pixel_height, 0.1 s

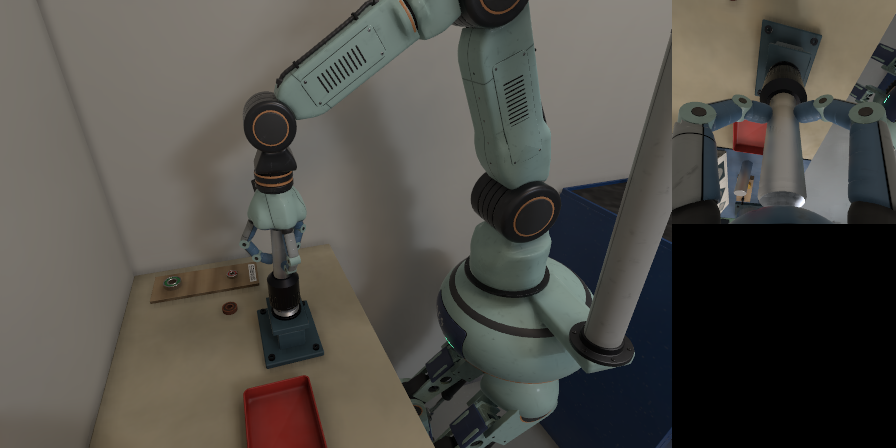R -96 393 532, 0 100 0, 100 0 -1, 24, tips 0 -21 132, 17 9 133, -17 10 133. Base. Camera 570, 0 51 86, 100 0 0

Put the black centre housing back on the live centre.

R282266168500500500485t500512492i482491486m519491486
